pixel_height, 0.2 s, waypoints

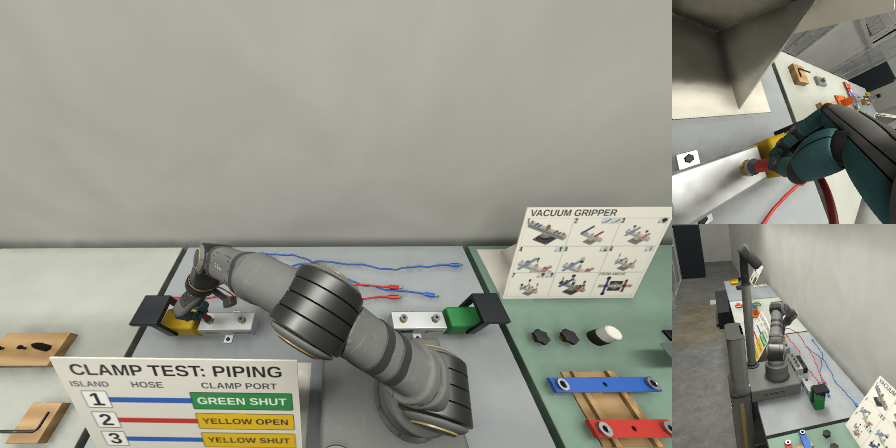R -350 589 209, -6 99 9, -86 0 -52, 0, tips 12 34 103, 17 42 104, 3 48 107. Base. Camera 700, 0 75 66, 100 0 0

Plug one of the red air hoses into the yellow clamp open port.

R201314105500500500500t503521490i500488494m501487494 B500500500
